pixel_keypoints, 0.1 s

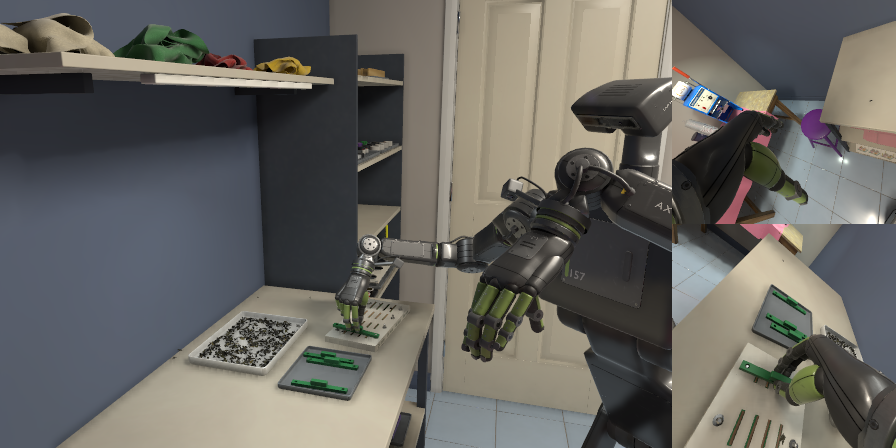R 57 280 1419, 1 97 23, -50 21 -84, 7, tips 15 35 124, 24 57 125, 6 58 125, -10 43 55, -22 42 51. L 220 143 665, 1 97 24, 88 -12 46, 96, tips 15 12 123, 21 -106 124, 4 -106 125, -13 -107 122, -28 -104 102. Base. Camera 662, -1 -97 -24

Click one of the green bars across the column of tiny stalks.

R519589501521647498518652503t504515495i499494497m499492496r500500500l500500500 L674530500 B500500500
